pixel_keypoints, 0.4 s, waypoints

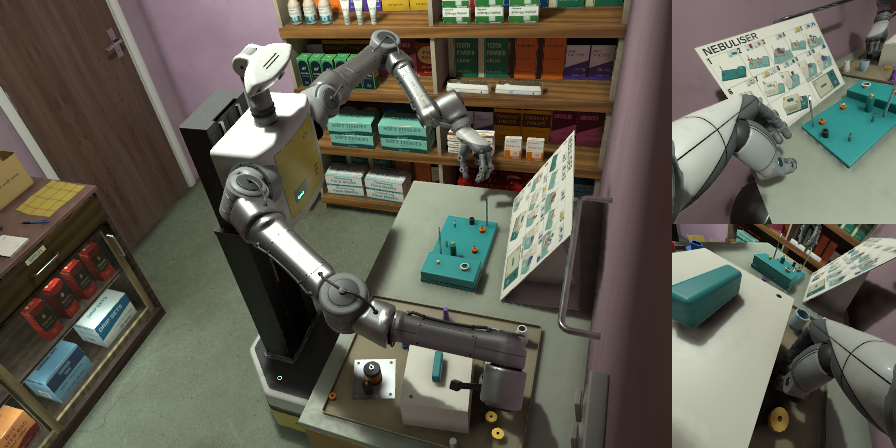R 344 379 1245, 5 72 69, 33 -66 67, 3, tips 16 36 134, 17 64 136, 7 47 75, -11 43 67. L 421 -148 1693, 1 93 36, -72 -24 65, 32, tips 15 -27 134, 25 -74 136, 7 -75 135, -11 -43 71. Base. Camera 1168, -18 -74 -65

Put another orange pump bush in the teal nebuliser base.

R656704501648752502649743499t501510497i502490497m500500495r500501495 L638370500628425498641429502t500499499i501500500m500500500r500500500
